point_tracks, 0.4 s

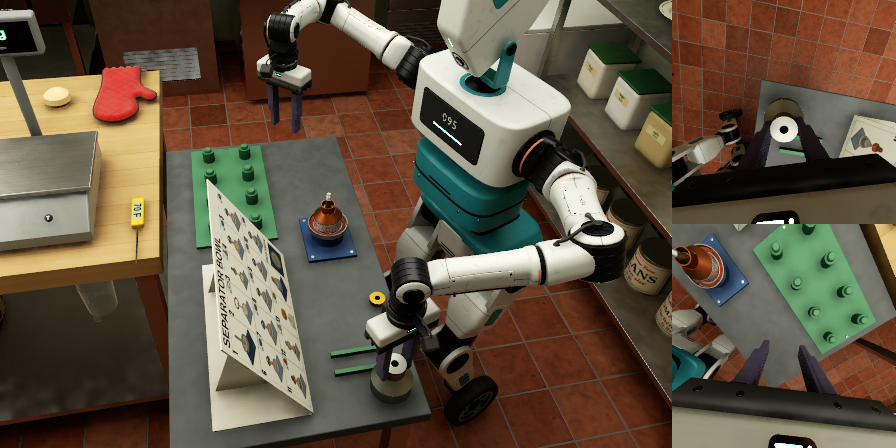R -129 -258 1521, -3 71 70, -85 -39 35, 54. L 112 275 1148, -4 71 70, -86 34 -39, 45. Base. Camera 1953, 4 -71 -70
0: (283.4, 81.0, 1.437)
1: (296.6, 127.0, 1.508)
2: (272.9, 117.5, 1.534)
10: (400.4, 329.3, 1.064)
11: (379.3, 373.0, 1.136)
12: (406.9, 358.6, 1.161)
base: (0.000, 0.000, 0.000)

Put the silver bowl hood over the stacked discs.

0: (283.4, 80.9, 1.437)
1: (296.6, 126.9, 1.508)
2: (273.0, 117.4, 1.534)
10: (395.5, 293.7, 1.051)
11: (376.8, 339.1, 1.125)
12: (400.5, 327.3, 1.146)
